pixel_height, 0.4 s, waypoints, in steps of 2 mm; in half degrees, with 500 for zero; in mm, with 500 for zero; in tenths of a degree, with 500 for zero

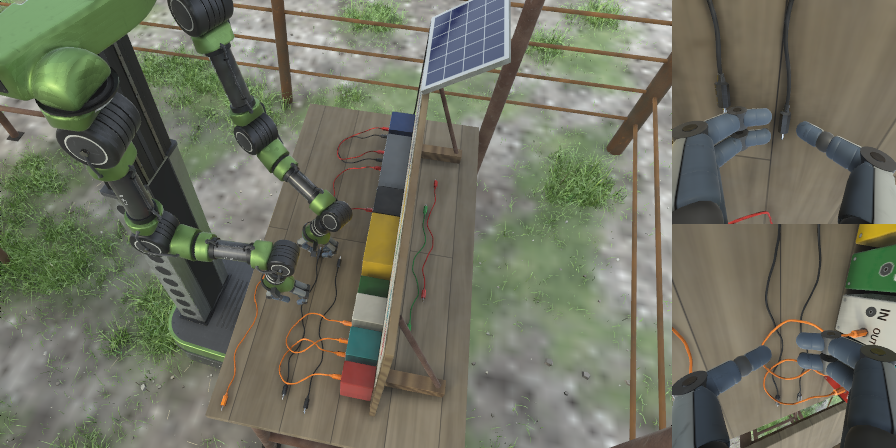R -117 1303 601, 35 93 -7, 93 -36 -8, 24, tips 0 -21 129, 12 20 131, -12 20 130. L -52 1384 814, 5 100 -2, -98 5 17, 24, tips 0 21 130, 12 -20 131, -12 -20 131. Base. Camera 2248, 0 83 56, 100 0 0

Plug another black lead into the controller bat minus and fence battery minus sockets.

R294300472500500500501t500499500i500501500m500500500 L318256418502499501499t500500500i500500500m500499500 B500500500
